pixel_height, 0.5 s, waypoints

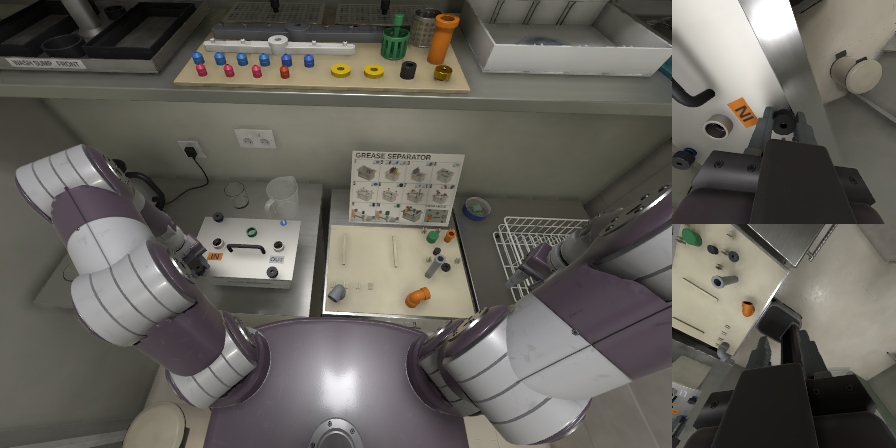R 404 545 194, 0 100 0, 69 0 -72, 42. L -407 721 322, 0 100 0, -62 0 -78, 31. Base. Camera 902, 0 83 56, 100 0 0

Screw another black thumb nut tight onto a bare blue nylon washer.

R523289357500500500500 L198268182501503500515 B500500500
